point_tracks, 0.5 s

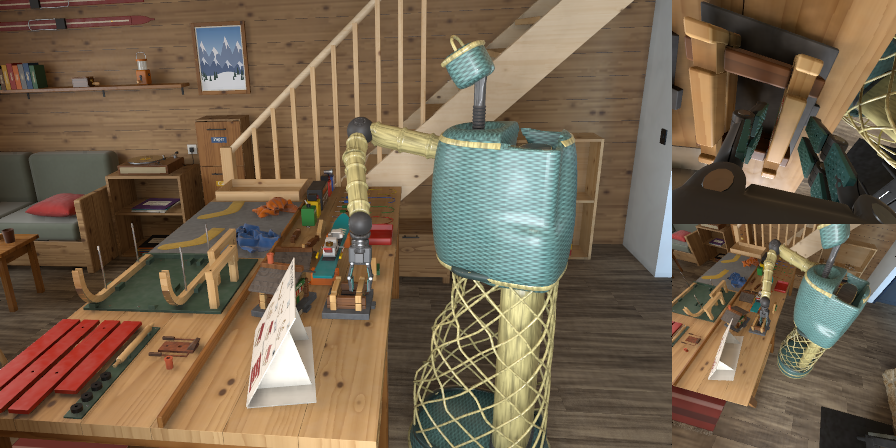R 90 226 2021, 1 99 15, 99 1 -14, 52. Base. Camera 951, -4 -95 -32
0: (359.4, 252.4, 2.003)
1: (349.8, 284.1, 2.026)
2: (369.2, 284.7, 2.016)
base: (0.000, 0.000, 0.000)

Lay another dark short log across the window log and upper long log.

0: (358.5, 245.5, 2.000)
1: (349.0, 277.4, 2.023)
2: (368.4, 277.9, 2.013)
